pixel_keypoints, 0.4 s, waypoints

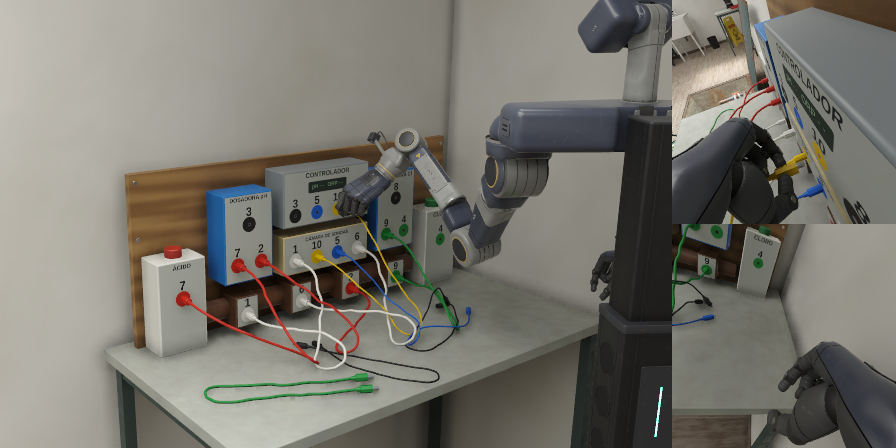R 633 160 1947, -34 88 32, -24 -41 88, 13, tips 14 27 125, 15 67 126, 6 44 75, -10 40 66, -21 39 60. L 33 -19 2022, -25 80 54, 79 -16 60, 0, tips 18 -36 106, 18 -57 108, 7 -45 62, -10 -44 56, -22 -42 51. Base. Camera 769, 1 -97 -26

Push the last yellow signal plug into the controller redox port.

R783532500765603498756592502t500500500i500500500m500500500r500499500l500500500 L525428500514486499510488501t501487492i503514491m500499500r499500500l500499499 B500500500
